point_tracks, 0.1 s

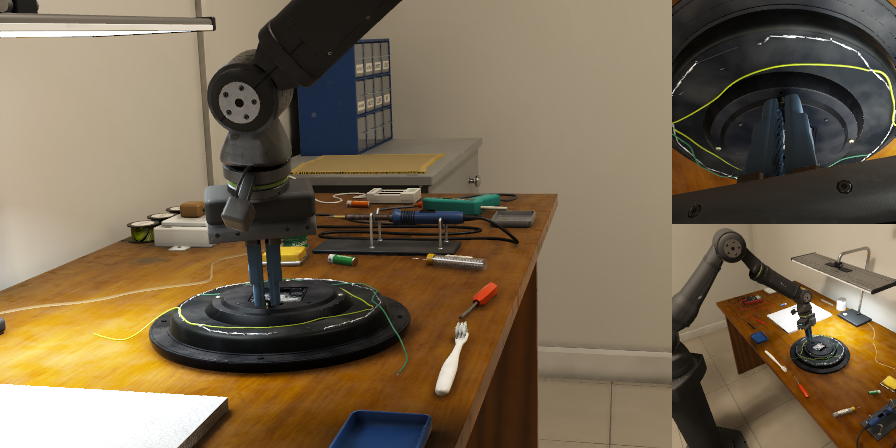R -75 74 1023, 4 92 40, -99 9 -10, 5. Camera 326, -5 -98 -19
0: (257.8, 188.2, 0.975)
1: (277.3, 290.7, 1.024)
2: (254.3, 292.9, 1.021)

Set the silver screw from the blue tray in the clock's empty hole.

0: (259.0, 190.3, 0.973)
1: (276.1, 292.9, 1.022)
2: (257.5, 294.7, 1.020)
